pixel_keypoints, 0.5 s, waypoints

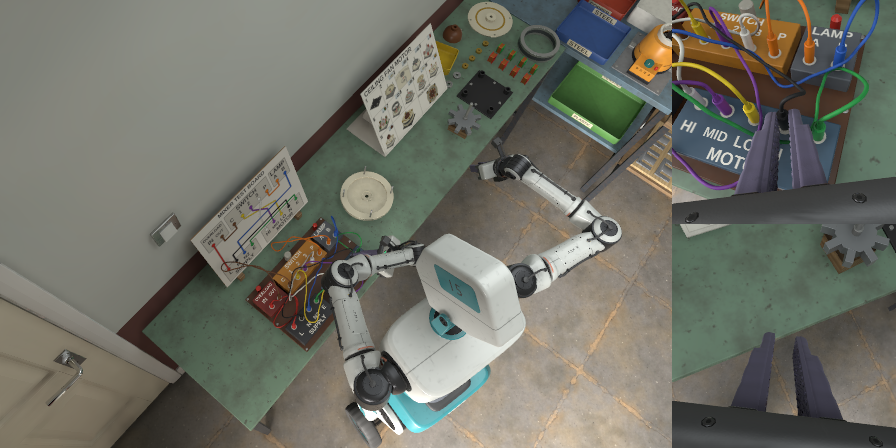R 486 -196 1880, -22 -10 97, 94 -31 18, 20. L 63 117 1858, -71 9 69, 26 -89 38, 11. Base. Camera 1825, 5 -39 -92

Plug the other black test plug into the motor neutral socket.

R656414500 L544549505518549505516556507 B500500500
